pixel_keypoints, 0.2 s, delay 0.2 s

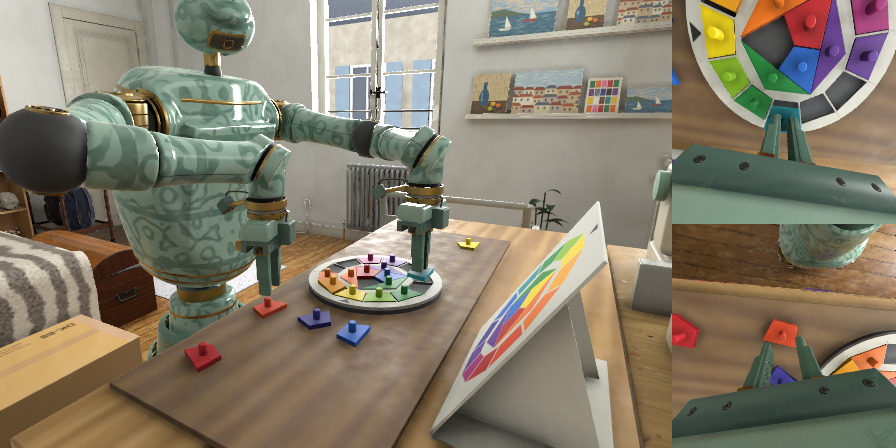R -115 104 702, 0 97 26, 22 -25 94, 32. L 159 75 763, 0 97 25, 59 -21 78, 11. Base. Camera 1143, -1 -96 -26

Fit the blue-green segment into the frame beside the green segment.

R428502506426610506437592506 L586478507585567501580572512 B500500500
